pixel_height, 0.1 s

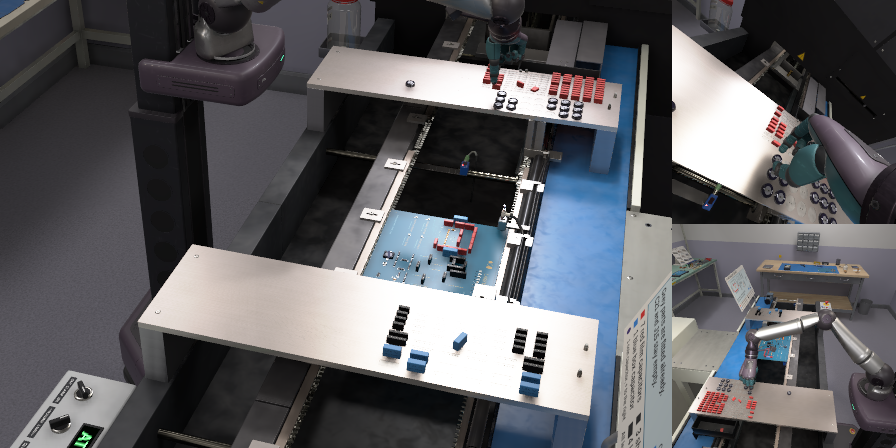R 352 897 1873, 1 100 3, 29 -3 96, 6, tips 15 32 124, 16 62 126, 6 44 74, -9 40 66, -21 39 59. Base. Camera 1196, 1 57 82, 100 -1 0

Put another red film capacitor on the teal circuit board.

R498070291500499500499t500500500i499501500m500500500r500500500l500500500 B500500500
